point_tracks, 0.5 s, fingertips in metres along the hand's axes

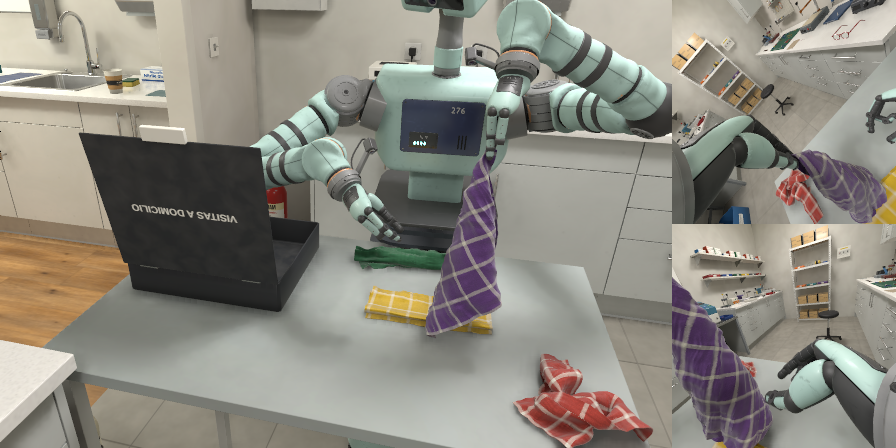R 106 14 895, 79 60 10, -20 42 -88, 12, tips 13 22 105, 12 56 105, 6 37 62. L 242 -114 795, -5 90 44, 34 -40 85, 0, tips 13 -35 106, 13 -47 106, 5 -38 54. Base. Camera 598, 1 -90 -43
0: (341.2, 189.3, 0.883)
1: (396.5, 226.9, 0.909)
2: (394.7, 234.8, 0.881)
3 thumb: (0.013, 0.022, 0.105)
4 index: (0.012, 0.056, 0.105)
5 middle: (0.006, 0.037, 0.062)
10: (505.9, 70.2, 0.742)
11: (490.9, 147.8, 0.804)
12: (489.9, 151.4, 0.787)
13 thumb: (0.013, -0.035, 0.106)
14 index: (0.013, -0.047, 0.106)
15 middle: (0.005, -0.038, 0.054)
base: (0.000, 0.000, 0.000)

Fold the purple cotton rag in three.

0: (341.2, 189.3, 0.883)
1: (396.5, 227.0, 0.909)
2: (394.7, 234.8, 0.881)
5 middle: (0.006, 0.037, 0.063)
10: (503.0, 69.9, 0.745)
11: (491.9, 147.7, 0.805)
12: (486.9, 150.6, 0.791)
13 thumb: (0.014, -0.049, 0.102)
14 index: (0.015, -0.035, 0.102)
15 middle: (0.005, -0.037, 0.054)
